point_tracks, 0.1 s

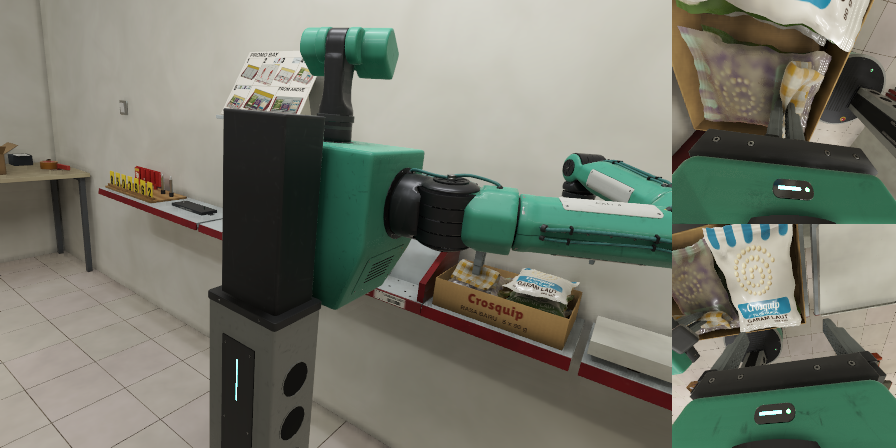R 567 71 1015, -7 96 27, 79 22 -57, 110. L 405 132 1170, -12 96 27, -60 15 -79, 5. Base. Camera 496, 8 -96 -26
0: (574.9, 204.5, 0.982)
1: (535.5, 244.8, 1.051)
2: (593.7, 258.6, 0.978)
10: (485.4, 229.1, 1.138)
11: (474.9, 270.0, 1.160)
12: (477.8, 268.0, 1.180)
base: (0.000, 0.000, 0.000)

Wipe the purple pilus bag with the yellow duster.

0: (574.7, 204.5, 0.982)
1: (535.4, 244.9, 1.052)
2: (593.6, 258.6, 0.978)
10: (489.0, 226.6, 1.167)
11: (479.1, 266.4, 1.192)
12: (481.3, 264.8, 1.208)
